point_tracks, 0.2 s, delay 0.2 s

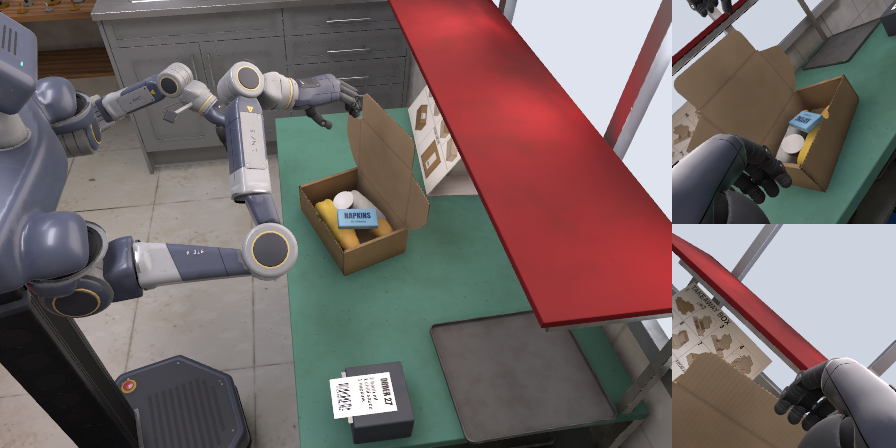R 4 -226 1083, 44 47 77, 79 -61 -7, 39, tips 15 20 124, 21 74 125, 4 74 125, -13 74 122, -28 77 109. L -228 -178 1312, 26 73 63, -91 -2 41, 47, tips 15 -16 125, 21 -78 125, 3 -77 125, -12 -78 122, -28 -80 109. Base. Camera 982, -1 -70 -72
0: (309.7, 74.6, 0.991)
1: (325.9, 123.2, 1.085)
2: (348.3, 105.5, 1.081)
3: (0.015, 0.020, 0.124)
4: (0.021, 0.074, 0.125)
5: (0.004, 0.074, 0.125)
6: (-0.013, 0.074, 0.122)
7: (-0.028, 0.077, 0.109)
10: (225.5, 111.1, 1.236)
11: (233.4, 152.7, 1.326)
12: (255.7, 151.8, 1.299)
13: (0.015, -0.016, 0.125)
14: (0.021, -0.078, 0.125)
15: (0.003, -0.077, 0.125)
16: (-0.012, -0.078, 0.122)
17: (-0.028, -0.080, 0.109)
base: (0.000, 0.000, 0.000)

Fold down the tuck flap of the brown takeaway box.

0: (310.6, 75.7, 0.988)
1: (326.7, 124.3, 1.083)
2: (349.2, 106.5, 1.078)
7: (-0.028, 0.076, 0.109)
10: (225.9, 111.7, 1.233)
11: (233.9, 153.2, 1.323)
12: (256.2, 152.4, 1.296)
13: (0.014, -0.016, 0.124)
15: (0.003, -0.078, 0.125)
base: (0.000, -0.001, 0.000)
